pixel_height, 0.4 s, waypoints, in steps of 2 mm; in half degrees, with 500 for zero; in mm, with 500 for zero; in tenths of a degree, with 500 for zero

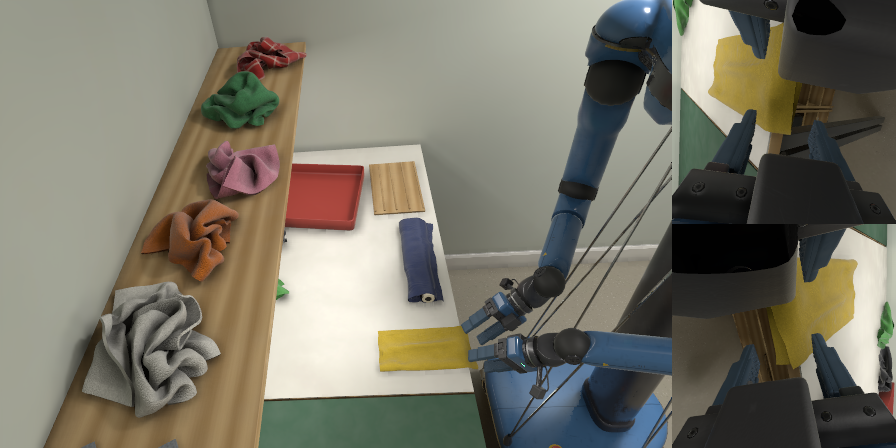R 272 1086 733, -76 63 -18, -64 -77 1, 60. L 270 1086 650, -74 62 25, 64 77 0, 60. Base. Camera 1855, -5 68 73, 100 8 0

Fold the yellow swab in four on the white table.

R466335379500500500500 L473363379499499500500 B500500500
